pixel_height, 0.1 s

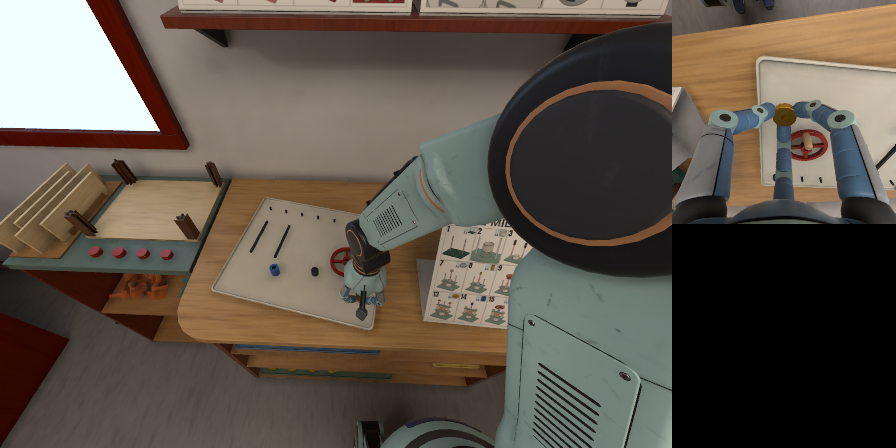R 63 619 279, 0 100 1, -78 -1 63, 20, tips 0 -19 146, 18 10 147, -13 7 146. Base. Camera 701, 0 77 63, 100 0 0

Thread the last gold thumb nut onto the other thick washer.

R369271117499482500485t500511495i482490490m516493491 B500500500
